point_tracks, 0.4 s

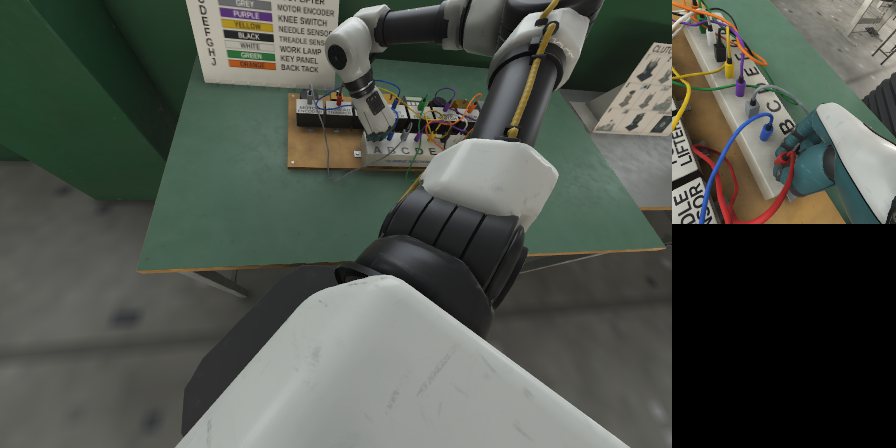R 114 -247 618, 6 18 98, 66 73 -18, 1, tips 11 35 123, 16 56 125, 7 45 63, -10 43 56, -22 41 51. Base. Head -50 60. Camera 524, 12 -40 -91
0: (382.8, 102.7, 0.500)
1: (373.8, 131.0, 0.620)
2: (378.9, 135.9, 0.616)
3: (0.011, 0.035, 0.123)
4: (0.016, 0.056, 0.125)
5: (0.007, 0.045, 0.063)
6: (-0.010, 0.043, 0.056)
7: (-0.022, 0.041, 0.051)
base: (0.000, 0.000, 0.000)
head: (-0.875, 1.047)

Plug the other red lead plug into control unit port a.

0: (381.7, 107.4, 0.511)
1: (372.9, 134.7, 0.630)
2: (377.8, 139.4, 0.627)
3: (0.018, 0.064, 0.111)
4: (0.022, 0.026, 0.109)
5: (0.007, 0.045, 0.062)
7: (-0.022, 0.042, 0.051)
head: (-0.875, 1.046)
